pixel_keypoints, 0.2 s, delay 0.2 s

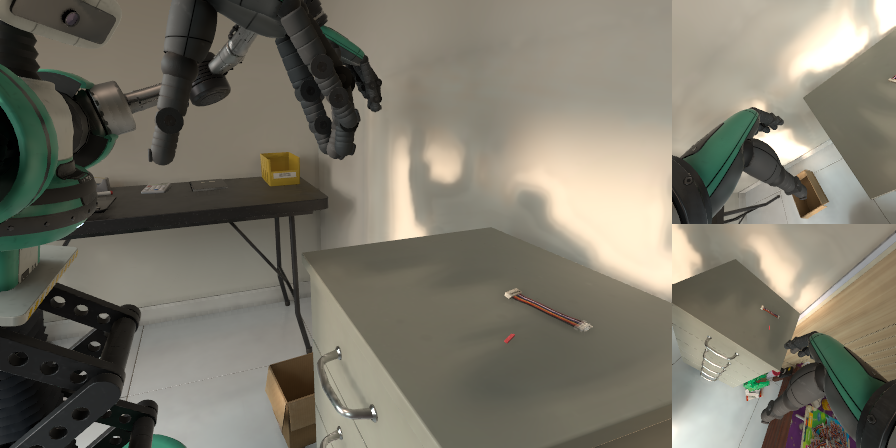R -59 -57 279, 2 95 30, 95 -11 30, 96, tips 15 -12 123, 21 106 124, 4 106 125, -13 107 122, -28 104 102. L 20 -218 725, 1 95 30, -95 11 -30, 96, tips 15 12 123, 21 -106 124, 4 -106 125, -13 -107 122, -28 -104 102. Camera 263, -2 -95 -30

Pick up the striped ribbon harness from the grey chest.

R401112500337384506487373495i496500500m500456485r500458494l502476507 L509215500
